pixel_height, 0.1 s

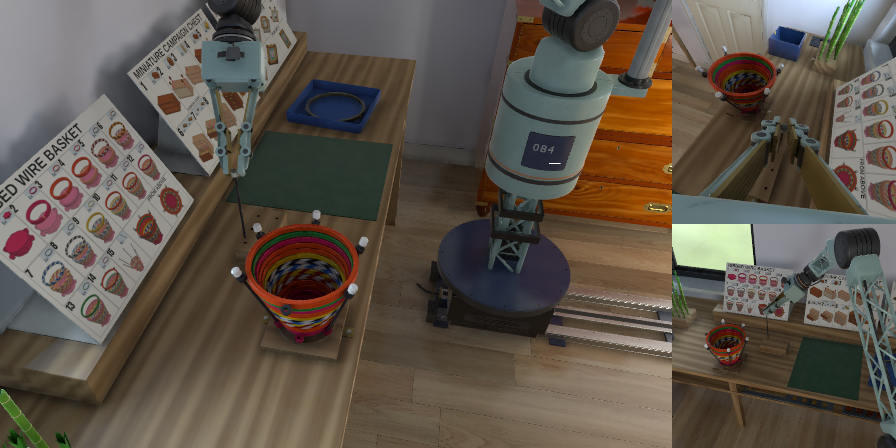R -205 605 871, 1 71 -70, -100 -1 -2, 13. Base. Camera 859, 0 66 75, 100 0 0

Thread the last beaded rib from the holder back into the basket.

R233161261500500500487 B500500500
